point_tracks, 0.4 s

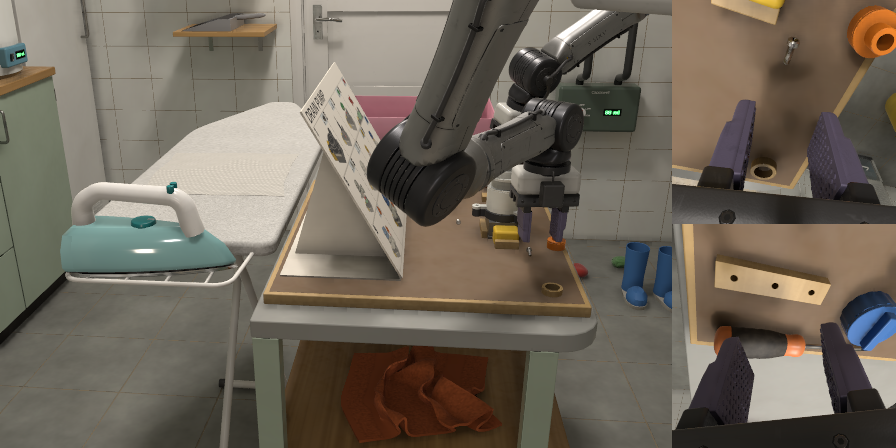R 341 -133 1414, -14 85 51, -93 6 -35, 50. L 325 11 1149, 1 93 37, 100 -1 0, 40. Base. Camera 523, -1 -93 -38
0: (526.1, 97.9, 1.353)
1: (524.4, 154.8, 1.427)
2: (494.0, 155.8, 1.402)
10: (546.6, 157.4, 1.105)
11: (558.0, 229.7, 1.150)
12: (520.4, 230.2, 1.149)
base: (0.000, 0.000, 0.000)

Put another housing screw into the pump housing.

0: (500.3, 93.8, 1.385)
1: (510.6, 153.0, 1.438)
2: (475.2, 148.7, 1.454)
10: (546.6, 157.4, 1.105)
11: (558.0, 229.6, 1.150)
12: (520.4, 230.1, 1.150)
